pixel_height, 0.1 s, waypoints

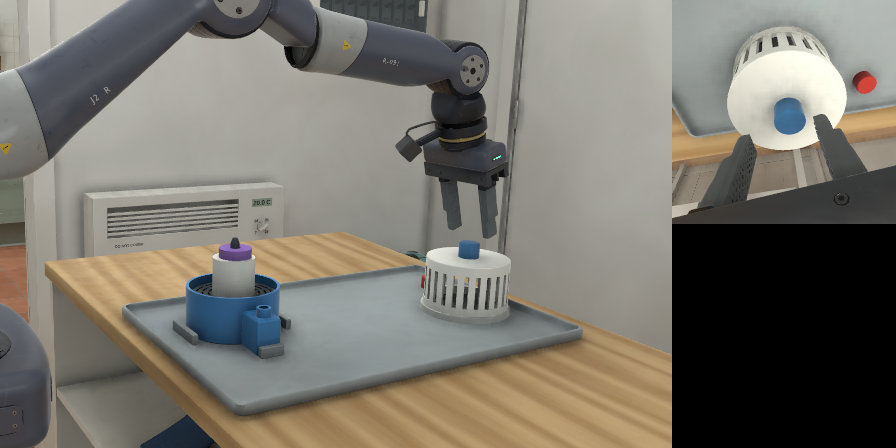R 201 234 1125, 20 96 18, -66 0 75, 52. Base. Camera 369, 1 21 98, 100 -4 0

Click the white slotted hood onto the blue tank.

R468235116499500501500 B501500500
